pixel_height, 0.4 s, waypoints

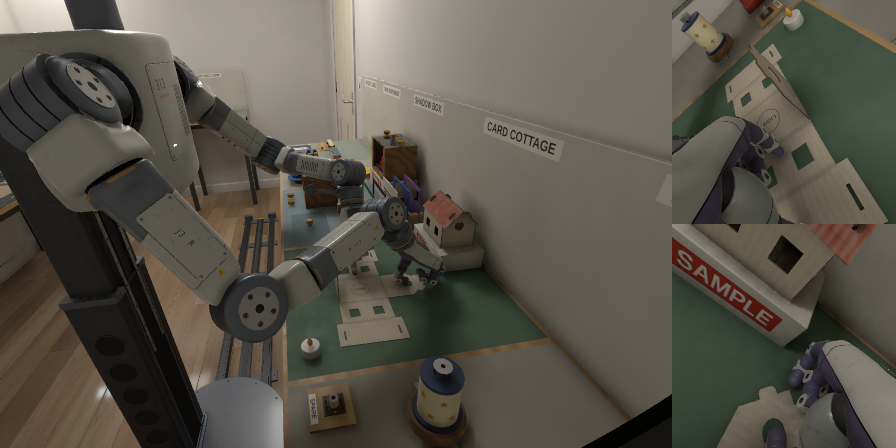R 167 506 634, -8 100 -1, 99 8 12, 27, tips 16 18 106, 17 76 107, 6 43 74, -10 40 66, -21 39 60. L 15 485 718, 0 100 6, -14 -6 99, 50, tips 15 -2 125, 15 -91 125, 6 -44 74, -10 -40 66, -22 -39 60. Base. Camera 504, -2 47 88, 100 5 0

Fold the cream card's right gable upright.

R413284000500500500501t500500500i499500500m500500500r500500500l500500499 L350261007504500501497t500500500i500507502m500500500r500500500l500500500
